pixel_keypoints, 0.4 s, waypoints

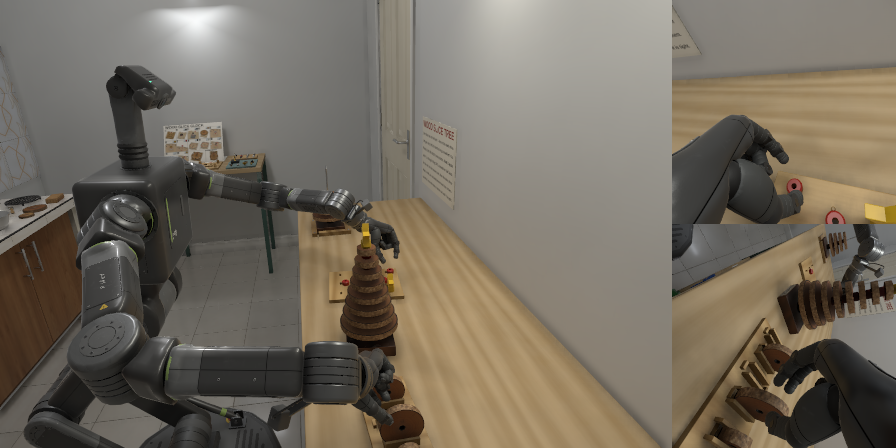R 77 301 702, 57 73 37, -16 -34 93, 28, tips 15 25 124, 24 68 125, 6 68 125, -10 40 66, -21 39 60. L 161 99 1298, 29 96 1, -82 25 -51, 20, tips 15 -23 124, 15 -71 126, 7 -43 74, -10 -40 66, -21 -39 59. Base. Camera 628, -6 -93 -35

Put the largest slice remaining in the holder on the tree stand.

R512716512556799508548764514t501500500i500500500m500500500r500500501l500500500 L541504509546563507559556510t500500500i500500500m500500500r500500499l499499500 B500500500
